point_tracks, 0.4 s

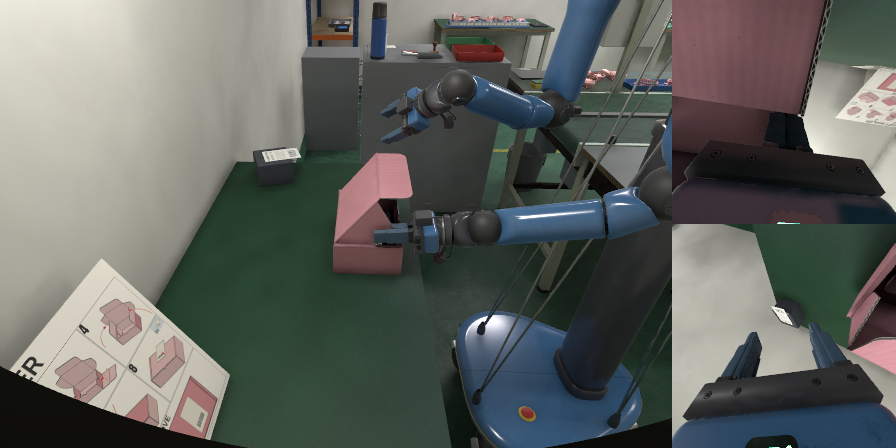R 136 -257 1107, -60 21 77, -2 96 -28, 68. L 95 23 927, -99 6 15, -9 54 -84, 6. Base. Camera 648, -1 -83 -56
0: (421.3, 106.0, 1.014)
1: (386.4, 110.5, 1.119)
2: (386.8, 140.4, 1.095)
10: (434.1, 230.2, 0.909)
11: (378.3, 236.7, 0.916)
12: (378.3, 230.0, 0.937)
base: (0.000, 0.000, 0.000)

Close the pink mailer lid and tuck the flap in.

0: (414.7, 88.3, 0.938)
1: (375.8, 111.4, 1.040)
2: (400.5, 141.0, 1.016)
10: (434.2, 230.2, 0.909)
11: (378.4, 235.7, 0.918)
12: (378.5, 230.6, 0.935)
